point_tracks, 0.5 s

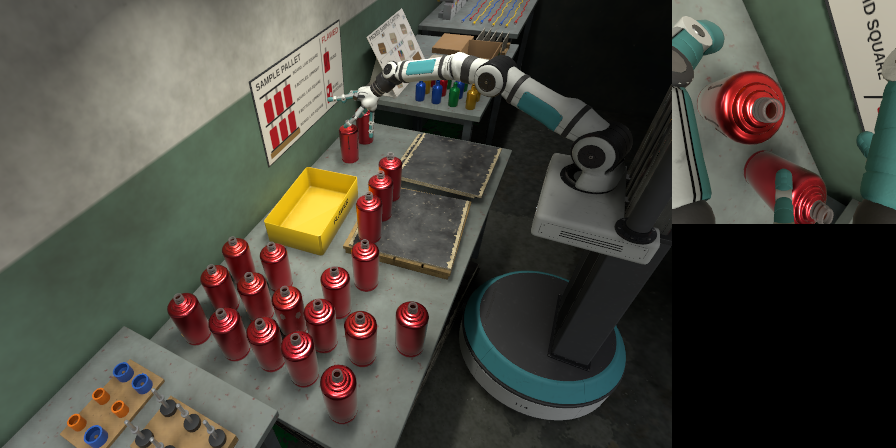R 58 -444 1669, -63 46 63, 20 -69 70, 139, tips 0 -77 147, 111 -36 131, 46 63 147, -46 63 147, -113 -37 129. Base. Camera 1040, -8 -72 -69
0: (369.2, 95.2, 1.594)
1: (345.6, 124.5, 1.614)
2: (352.4, 105.0, 1.725)
3: (0.000, -0.077, 0.147)
4: (0.111, -0.036, 0.131)
5: (0.046, 0.063, 0.147)
6: (-0.046, 0.063, 0.147)
7: (-0.113, -0.037, 0.129)
base: (0.000, 0.000, 0.000)

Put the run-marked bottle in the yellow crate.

0: (369.8, 114.0, 1.650)
1: (347.7, 139.9, 1.681)
2: (352.9, 123.9, 1.769)
3: (0.000, -0.065, 0.147)
4: (0.113, -0.037, 0.129)
5: (0.033, 0.046, 0.147)
6: (-0.034, 0.046, 0.147)
7: (-0.113, -0.037, 0.130)
